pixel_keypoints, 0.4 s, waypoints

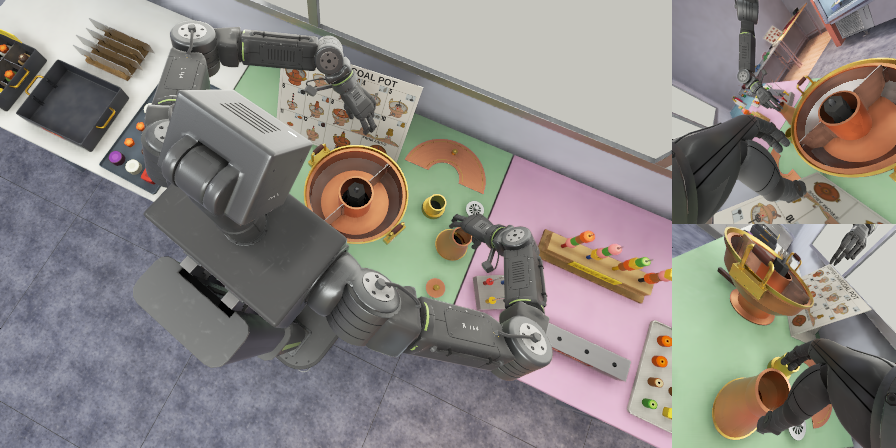R 358 32 1119, 0 26 96, -63 -75 20, 70, tips 12 -2 105, 20 81 106, 5 81 105, -8 34 55, -18 33 50. L 62 -268 1060, 12 25 96, -68 -68 27, 47, tips 13 -9 105, 20 -69 105, 5 -69 105, -9 -34 55, -18 -33 50. Base. Camera 1228, 0 -26 -96

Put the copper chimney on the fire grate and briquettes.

R638502521635538518612499519t500500500i500500500m500500500r500500500l500500500 L519310500512336501532361499t500500500i500500500m500500500r500501500l500500500 B500500500
